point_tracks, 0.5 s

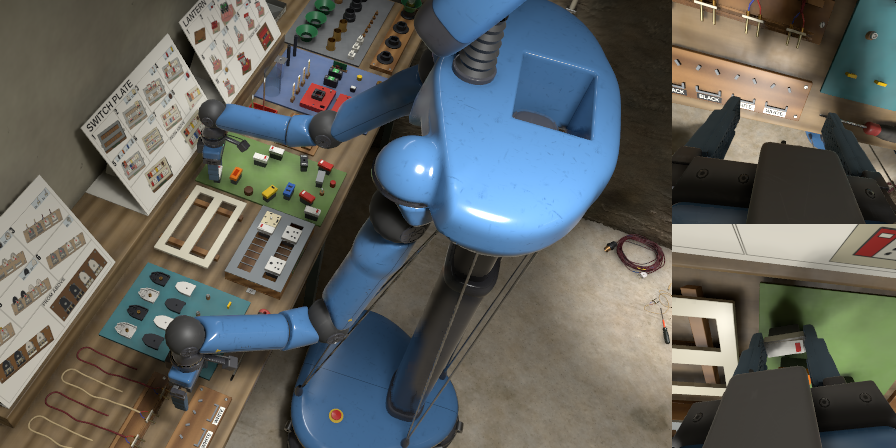R -353 -159 1927, -11 60 79, 6 -79 61, 44. L -316 349 1438, -12 60 79, 28 -74 61, 94. Base. Camera 1508, 11 -60 -79
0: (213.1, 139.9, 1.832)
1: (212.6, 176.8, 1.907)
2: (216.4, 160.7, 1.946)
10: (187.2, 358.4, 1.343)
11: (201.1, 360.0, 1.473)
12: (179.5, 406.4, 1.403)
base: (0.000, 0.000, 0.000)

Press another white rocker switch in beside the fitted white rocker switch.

0: (212.9, 133.3, 1.811)
1: (212.7, 169.7, 1.889)
2: (216.0, 155.9, 1.923)
10: (187.4, 358.3, 1.344)
11: (201.3, 359.9, 1.473)
12: (179.6, 406.4, 1.403)
